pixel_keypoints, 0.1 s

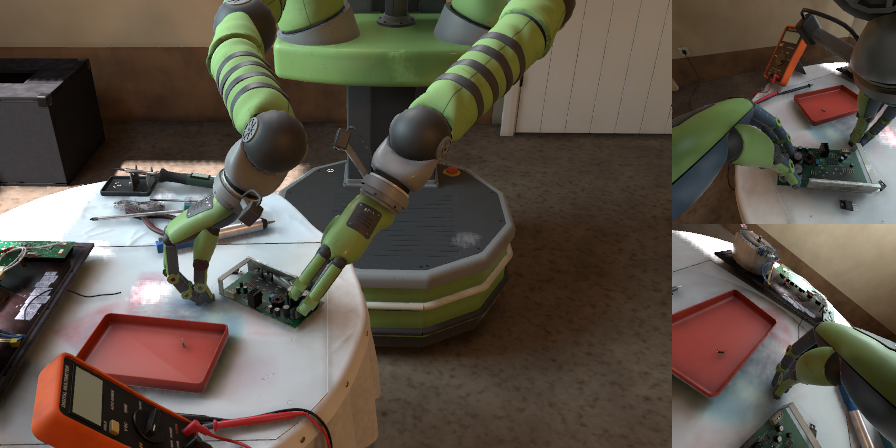R -182 96 974, 0 85 53, -100 -2 3, 0, tips 15 37 145, 23 47 143, 6 46 144. L -38 86 947, -47 67 57, 27 -51 82, 27, tips 15 -19 147, 24 -58 144, 7 -65 142. Camera 604, -2 -85 -52

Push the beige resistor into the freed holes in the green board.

R358484496375595496361595496t501509499i499496498m500496498 L513510505475588498468610511t502473499i495521491m500505498
